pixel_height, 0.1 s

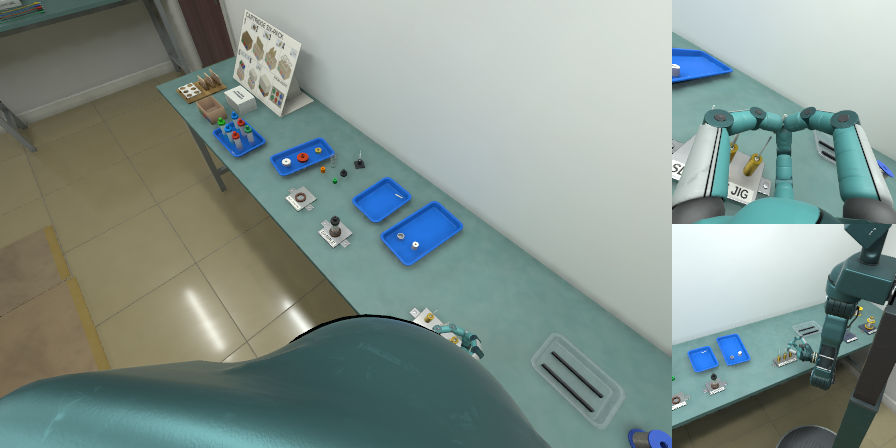R 305 695 153, 69 0 72, 72 0 -69, 3, tips 0 -11 136, 8 5 137, -8 5 137. Base. Camera 817, 0 84 55, 100 0 0

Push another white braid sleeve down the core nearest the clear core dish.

R466332118501500499497t500505498i496498496m504498496
